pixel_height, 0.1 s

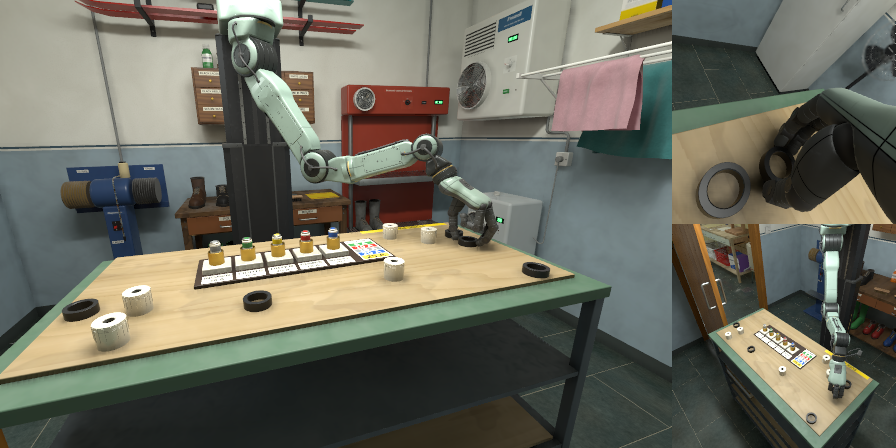R 354 268 810, 0 100 0, 78 0 -63, 45, tips 19 22 149, 31 86 150, 8 87 150, -13 49 80. Base. Camera 300, 0 27 96, 100 2 0

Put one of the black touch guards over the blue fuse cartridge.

R468235031500500500482t501513497i499496499m500494498r500500496 B500500500
